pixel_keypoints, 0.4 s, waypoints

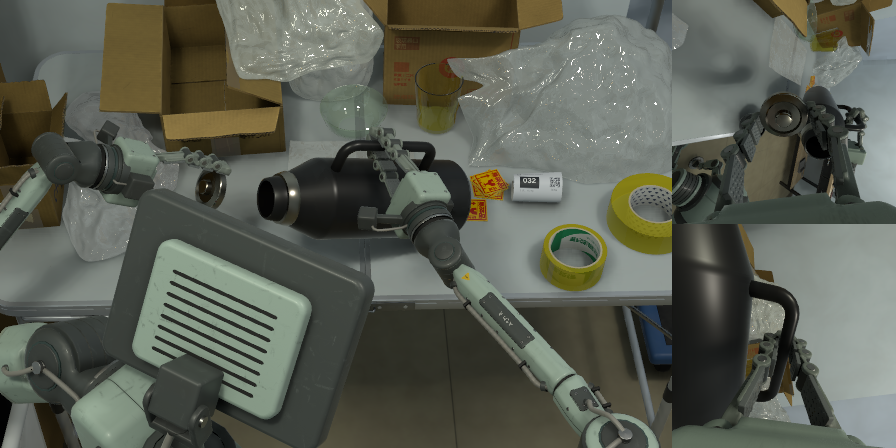R 62 -121 1576, -36 -71 61, 35 -71 -61, 11. L -190 -53 1615, 74 14 65, 47 -81 -36, 63. Camera 1356, -1 -65 -76

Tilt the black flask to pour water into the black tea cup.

R567467504532389502535373506 L300425499381415500360474498
